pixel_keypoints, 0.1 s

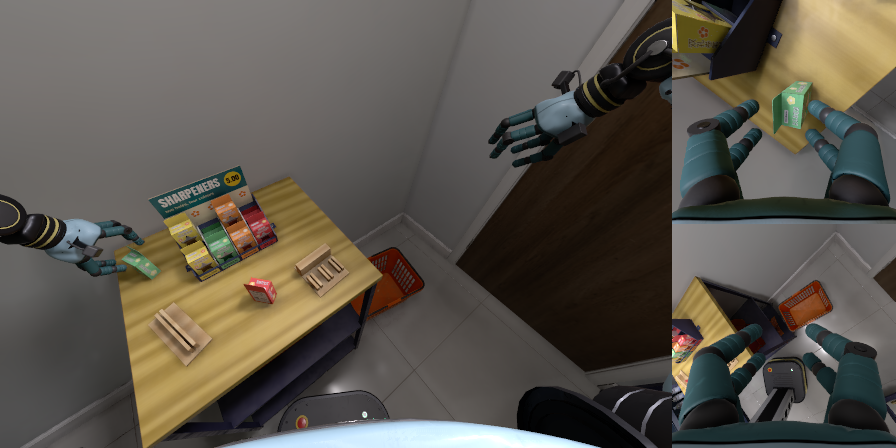R 365 -156 501, -29 29 91, 94 24 22, 44, tips 19 -30 131, 19 30 132, -19 30 131, -19 -30 131. L -506 66 560, 15 35 93, -38 89 -27, 50, tips 19 33 131, 19 -34 131, -19 -34 132, -19 34 131. Base. Camera 574, 0 -64 -77

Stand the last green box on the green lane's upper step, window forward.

R738328500656381499682397502t500499500i500501500m500500500r500499500 L236528534286564530301530525t500495500i500505500m500505500r500495500
